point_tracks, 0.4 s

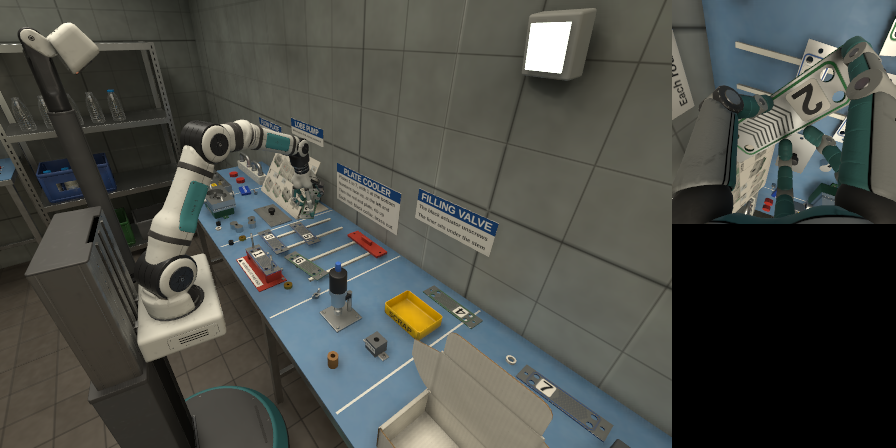R -115 -99 1359, 12 74 66, -99 2 15, 50, tips 0 -32 146, 89 -29 145, 18 28 146, -18 28 146, -100 -33 140. Base. Camera 786, 0 -86 -51
0: (302.6, 175.8, 1.280)
1: (315.8, 199.3, 1.354)
2: (299.8, 199.8, 1.365)
3: (0.000, -0.032, 0.146)
4: (0.089, -0.029, 0.145)
5: (0.018, 0.028, 0.146)
6: (-0.018, 0.028, 0.146)
7: (-0.100, -0.033, 0.140)
base: (0.000, 0.000, 0.000)

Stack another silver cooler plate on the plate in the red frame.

0: (290.5, 178.9, 1.222)
1: (303.7, 203.2, 1.297)
2: (293.6, 199.1, 1.324)
3: (0.000, -0.023, 0.142)
4: (0.090, -0.029, 0.145)
5: (0.015, 0.021, 0.143)
6: (-0.015, 0.021, 0.143)
